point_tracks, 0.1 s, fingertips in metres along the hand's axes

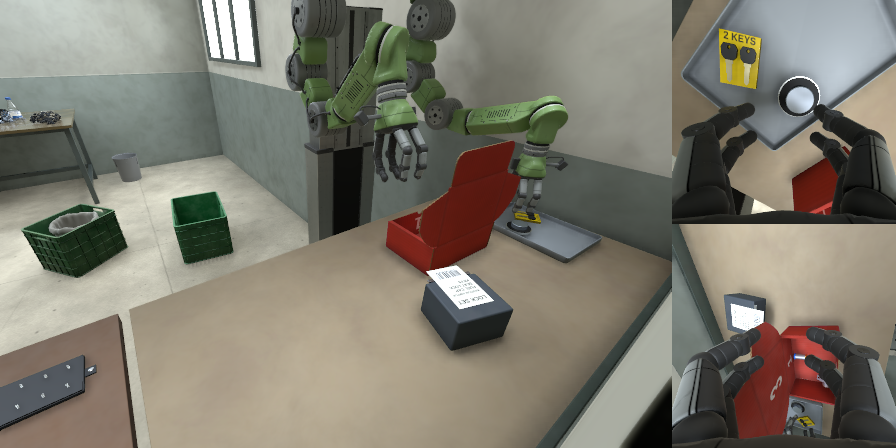R 139 -108 666, 15 97 20, -43 -12 90, 50, tips 19 -33 146, 18 33 146, -18 33 146, -18 -33 146. L 547 -64 928, 0 87 49, -20 48 -85, 65, tips 18 41 147, 18 -41 146, -18 -41 147, -18 41 147. Base. Camera 488, 1 -87 -50
0: (393.2, 115.2, 0.642)
1: (409.8, 172.6, 0.635)
2: (389.8, 173.3, 0.698)
3 thumb: (0.019, -0.033, 0.146)
4 index: (0.018, 0.033, 0.146)
5 middle: (-0.018, 0.033, 0.146)
6 ring: (-0.018, -0.033, 0.146)
10: (529.8, 163.1, 0.869)
11: (521.6, 208.0, 0.892)
12: (513.1, 195.9, 0.965)
13 thumb: (0.018, 0.041, 0.147)
14 index: (0.018, -0.041, 0.146)
15 middle: (-0.018, -0.041, 0.147)
16 ring: (-0.018, 0.041, 0.147)
base: (0.000, 0.000, 0.000)

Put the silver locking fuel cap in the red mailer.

0: (393.1, 115.2, 0.641)
1: (409.8, 172.6, 0.634)
2: (389.7, 173.3, 0.698)
6 ring: (-0.018, -0.034, 0.146)
10: (531.1, 161.6, 0.865)
11: (523.0, 206.7, 0.887)
12: (514.2, 194.6, 0.961)
